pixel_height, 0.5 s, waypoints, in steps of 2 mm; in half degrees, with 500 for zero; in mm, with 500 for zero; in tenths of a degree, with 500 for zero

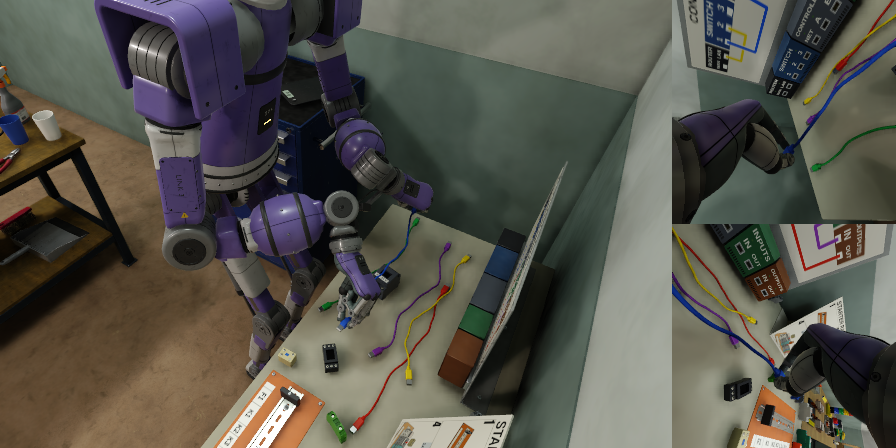R 38 727 467, -36 82 -44, 77 -1 -64, 1, tips 15 36 124, 16 59 126, 6 45 64, -10 43 56. L 221 728 803, 18 82 54, -95 0 32, 2, tips 16 -34 124, 16 -58 126, 7 -45 63, -10 -43 56. Base. Camera 1526, 2 70 71, 100 -2 0

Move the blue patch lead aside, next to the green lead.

R327312372500492501499t502509498i501491497m500500500r500500500 L397211372501507500498t501493498i501507498m500501500r500500501 B500500500
